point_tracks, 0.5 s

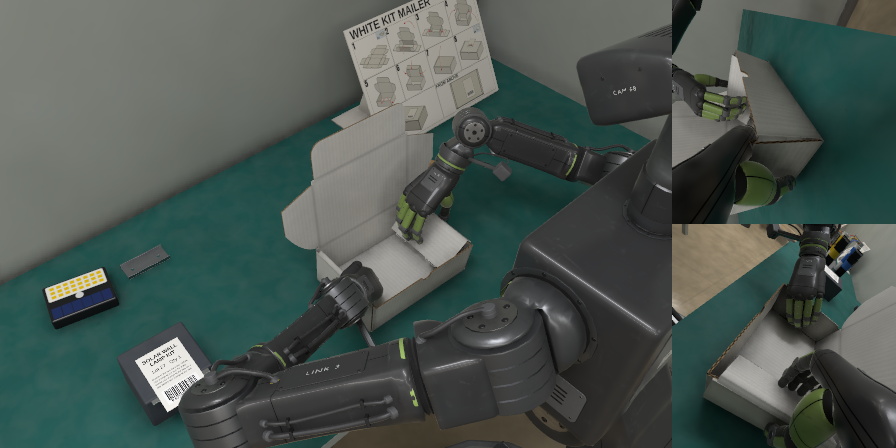R 184 12 1293, 5 68 73, -80 47 -37, 46, tips 15 17 124, 21 75 125, 4 80 125, -12 80 122, -27 82 109. L 18 145 1210, -40 29 87, -76 42 -50, 7, tips 16 -45 124, 21 -65 124, 4 -68 125, -13 -65 121, -27 -70 109. Base. Camera 989, 0 -70 -71
0: (431.4, 185.6, 1.205)
1: (440.3, 221.3, 1.305)
2: (415.2, 236.9, 1.280)
3: (0.015, 0.017, 0.124)
4: (0.021, 0.075, 0.125)
5: (0.004, 0.080, 0.125)
6: (-0.012, 0.080, 0.122)
7: (-0.027, 0.082, 0.109)
10: (373.8, 287.9, 1.106)
11: (339.0, 304.7, 1.203)
12: (349.8, 297.7, 1.216)
13: (0.016, -0.045, 0.124)
14: (0.021, -0.065, 0.124)
15: (0.004, -0.068, 0.125)
16: (-0.013, -0.065, 0.121)
17: (-0.027, -0.070, 0.109)
base: (0.000, 0.000, 0.000)

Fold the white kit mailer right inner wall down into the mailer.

0: (428.9, 194.3, 1.217)
1: (433.4, 231.6, 1.312)
2: (423.4, 238.5, 1.303)
3: (0.018, 0.050, 0.114)
4: (0.020, 0.062, 0.122)
5: (0.004, 0.074, 0.124)
6: (-0.012, 0.079, 0.122)
10: (374.1, 289.7, 1.107)
11: (340.3, 304.3, 1.206)
12: (348.5, 299.1, 1.216)
13: (0.014, -0.056, 0.120)
14: (0.021, -0.062, 0.124)
16: (-0.013, -0.064, 0.120)
17: (-0.028, -0.069, 0.109)
